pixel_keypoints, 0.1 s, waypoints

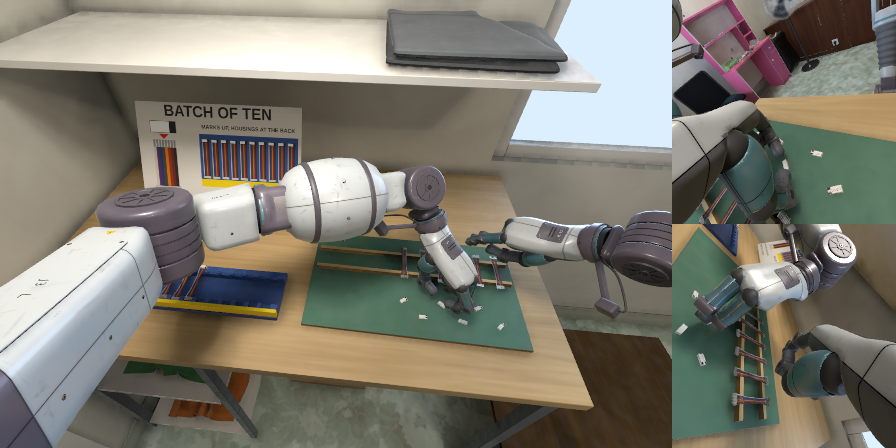R 369 64 695, 10 33 94, -80 -53 28, 0, tips 44 96 117, 40 136 149, 7 50 81. L 223 160 693, 4 73 68, -68 -48 55, 10, tips 24 -37 133, 26 -79 135, 9 -55 93. Base. Head 0 46. Camera 630, 0 -70 -72

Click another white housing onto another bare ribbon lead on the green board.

R696518501675547501666539501t500500500i500500500m500500500 L618563500599608503614623498t500500500i500500500m500500499 B500500500 E501500
